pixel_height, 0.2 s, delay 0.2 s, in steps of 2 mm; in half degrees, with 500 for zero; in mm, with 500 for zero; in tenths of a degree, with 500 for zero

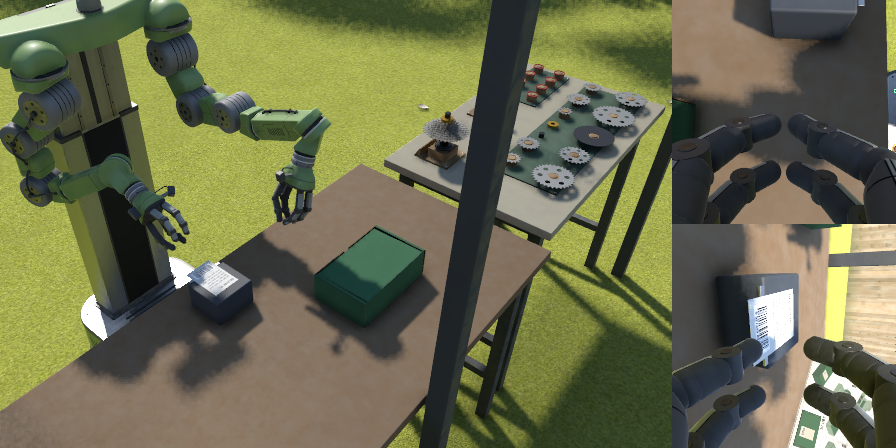R -396 1078 1267, 69 43 -57, 34 -90 -28, 26, tips 18 -21 147, 18 21 146, -18 22 147, -18 -21 147. L -116 1053 1324, -26 91 -33, -77 0 63, 4, tips 19 10 147, 18 -10 146, -18 -9 146, -18 10 146. Base. Camera 2002, 1 63 78, 100 -1 0

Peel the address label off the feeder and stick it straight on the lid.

R179238461500500500501t500500500i500500500m500500500r500500500 L289218473500500501500i500500500m500500500r500500500 B500500501
